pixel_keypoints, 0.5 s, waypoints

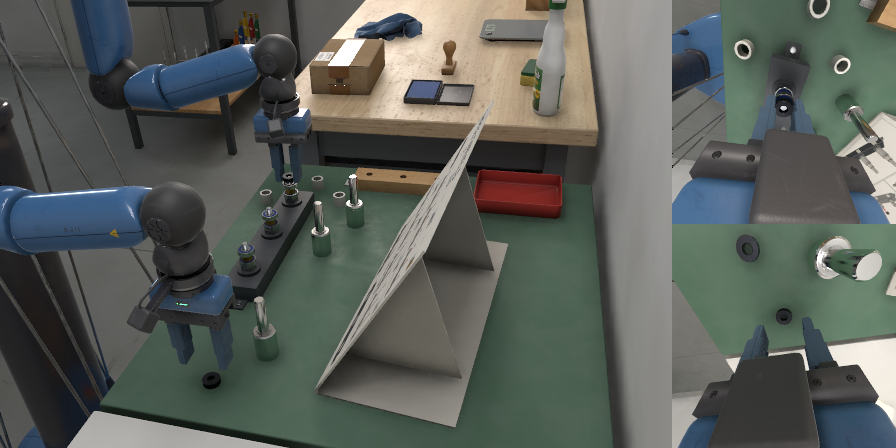R -177 176 888, 6 84 54, 97 9 -24, 47. L -89 -95 1229, 7 84 54, 97 6 -22, 23. Base. Camera 669, -7 -84 -54

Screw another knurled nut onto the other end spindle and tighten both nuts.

R354596506 L445337501457425503447425499 B500500500
